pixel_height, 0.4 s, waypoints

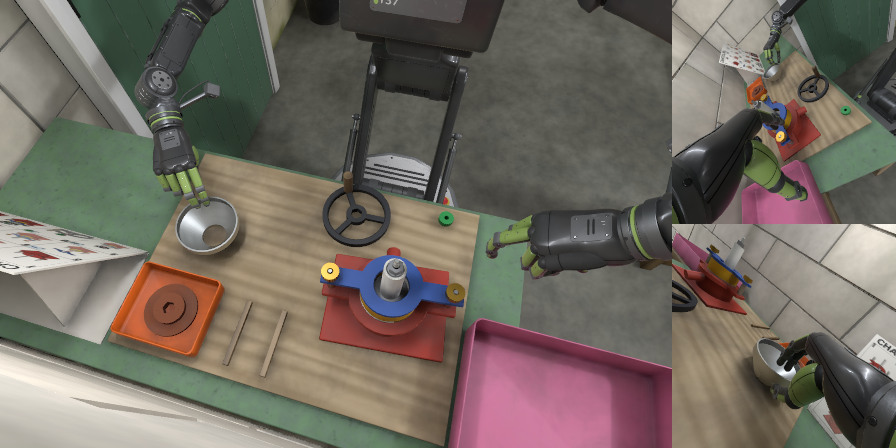R -291 710 434, 17 86 -48, 27 -51 -82, 28, tips 15 25 124, 24 69 125, 6 67 125, -10 41 66, -21 39 59. L 263 553 231, 1 100 0, 96 -1 -27, 96, tips 15 12 123, 24 -106 124, 7 -107 125, -10 -40 66, -21 -39 60. Base. Camera 787, -3 89 46, 100 3 0

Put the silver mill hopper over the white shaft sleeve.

R201197070501500501494t500505499i500497500m500496500r500500500l499500500 L537255234500502500500t500500500i500501500m500500499r500500500l501500499 B500500501
